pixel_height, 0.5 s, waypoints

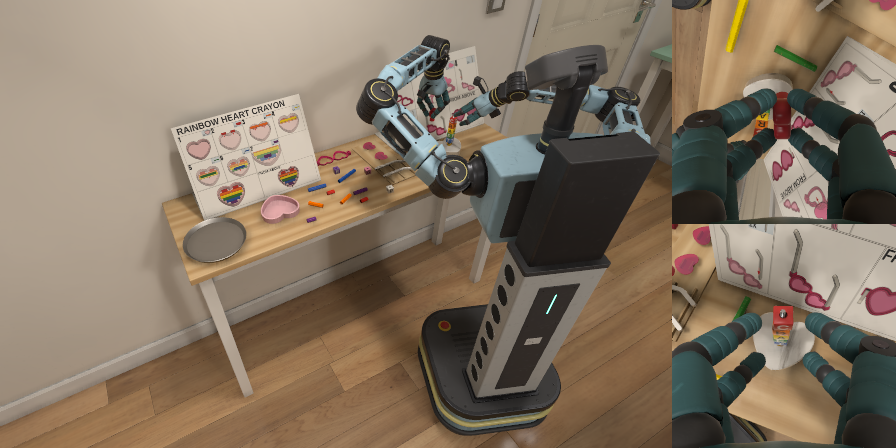R 416 758 1351, -52 70 50, 67 -4 74, 32, tips 19 -25 131, 19 24 131, -19 24 131, -19 -24 131. L 297 717 1317, 10 99 13, -79 0 61, 7, tips 19 10 131, 19 -13 131, -19 -13 130, -19 11 131. Base. Camera 923, -3 68 73, 100 4 0

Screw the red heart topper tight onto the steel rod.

R467125120512465528509t500495500i500504500m500504500r500496500 L454102202501500500493t500485493i500525487m500523488r500477488 B500500500
